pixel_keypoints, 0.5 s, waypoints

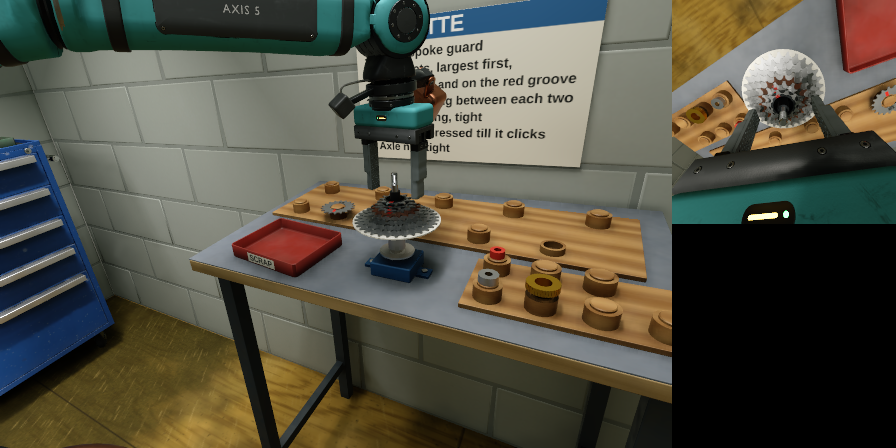R 91 -60 599, 10 91 41, -70 -23 67, 74. Base. Camera 351, -10 -91 -41

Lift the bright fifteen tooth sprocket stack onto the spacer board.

R554347516583471516535454514 B500500500
